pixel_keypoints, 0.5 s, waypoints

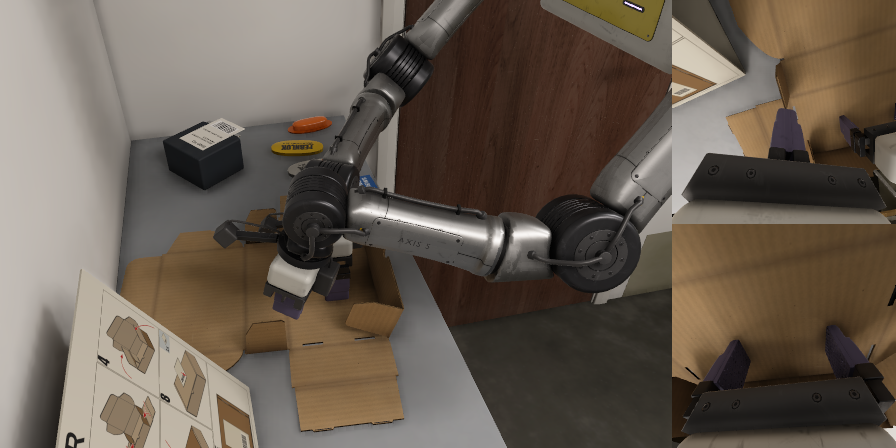R -6 79 979, 2 78 62, -14 -62 78, 94. L -64 110 796, -24 75 62, 32 -54 78, 0. Base. Camera 686, -1 -78 -62

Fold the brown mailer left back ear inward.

R494491507501613505491540508 L420536518399626505398642505
